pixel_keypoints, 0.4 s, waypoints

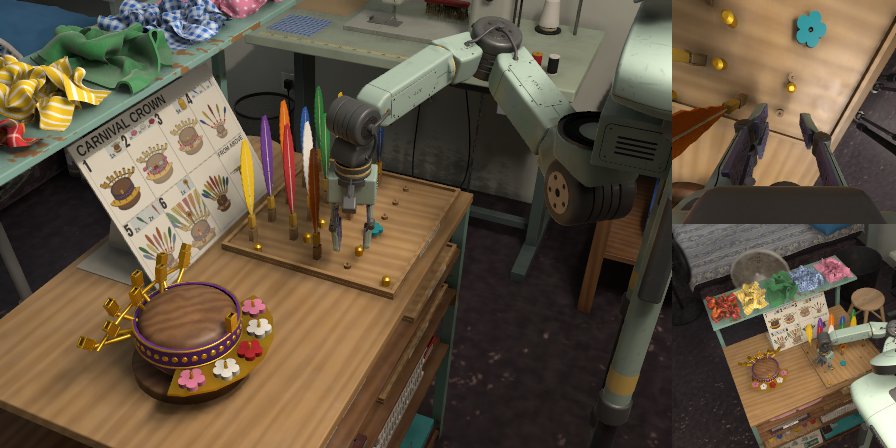R 30 24 1406, 0 79 61, 99 6 -8, 41. Base. Camera 874, 1 -83 -56

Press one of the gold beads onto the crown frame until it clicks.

R523431521506506522537512519 B500500500
